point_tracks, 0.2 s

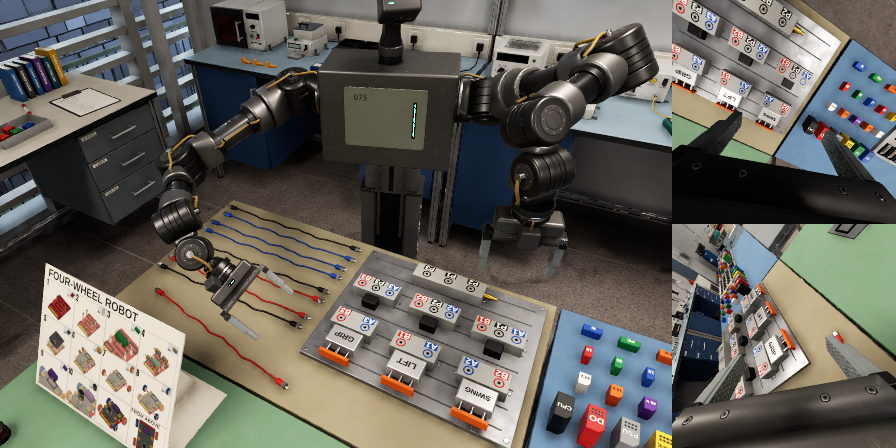R -142 193 1003, 78 62 7, -61 78 -14, 110. L 342 78 870, 4 78 62, 97 11 -21, 110. Base. Camera 940, -4 -78 -62
0: (226.5, 277.4, 0.994)
1: (288.6, 287.4, 1.012)
2: (251.1, 335.2, 0.994)
10: (529.1, 214.0, 0.796)
11: (551.7, 268.6, 0.857)
12: (479.7, 259.7, 0.884)
base: (0.000, 0.000, 0.000)

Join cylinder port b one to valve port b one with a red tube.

0: (235.1, 280.1, 0.962)
1: (296.5, 294.6, 1.001)
2: (255.6, 341.6, 0.964)
10: (529.0, 213.9, 0.796)
11: (551.6, 268.5, 0.857)
12: (479.6, 259.6, 0.884)
base: (0.000, 0.000, -0.001)
